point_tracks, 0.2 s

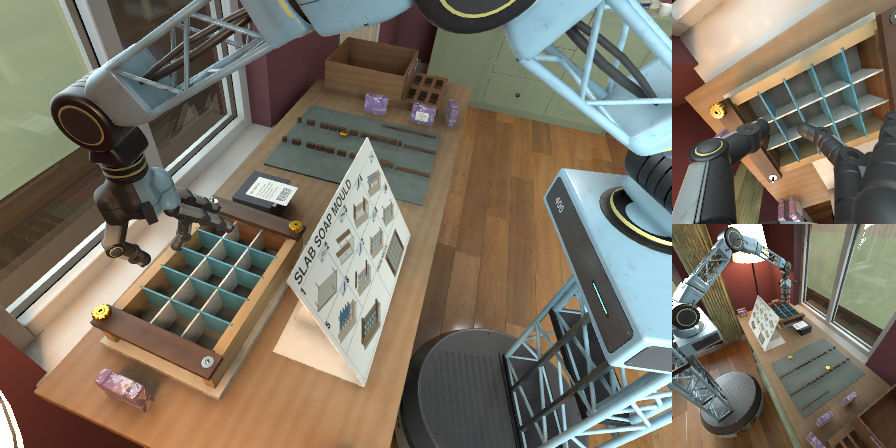R -322 44 685, -7 69 72, 78 -41 47, 37, tips 0 -31 176, 30 124 157, 0 29 178, -30 122 159. Base. Camera 726, 6 -69 -72
0: (138.1, 198.6, 0.599)
1: (142.4, 254.4, 0.671)
2: (173.8, 240.6, 0.698)
3: (0.000, -0.031, 0.176)
4: (0.030, 0.124, 0.157)
5: (0.000, 0.029, 0.178)
6: (-0.030, 0.122, 0.159)
base: (0.000, 0.000, 0.000)

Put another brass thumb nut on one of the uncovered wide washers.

0: (171.9, 186.9, 0.631)
1: (174.2, 242.6, 0.702)
2: (200.9, 227.1, 0.733)
3: (0.000, -0.031, 0.175)
4: (0.030, 0.125, 0.157)
6: (-0.030, 0.124, 0.157)
